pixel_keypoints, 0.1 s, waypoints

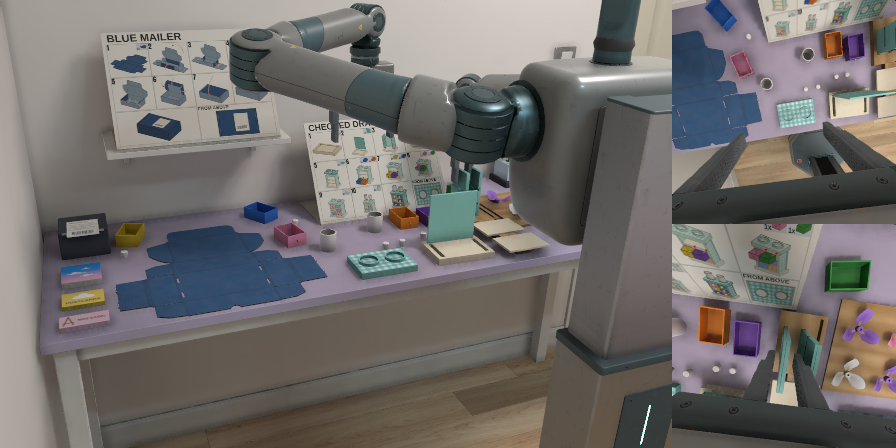R 362 -136 1930, -1 92 39, 94 -13 33, 30. L 63 -212 1572, -1 92 39, 95 -12 30, 128. Base. Camera 762, 1 -92 -39

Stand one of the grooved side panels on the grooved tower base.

R626372501615433501630430501 L527289500554361500496369500 B500499500
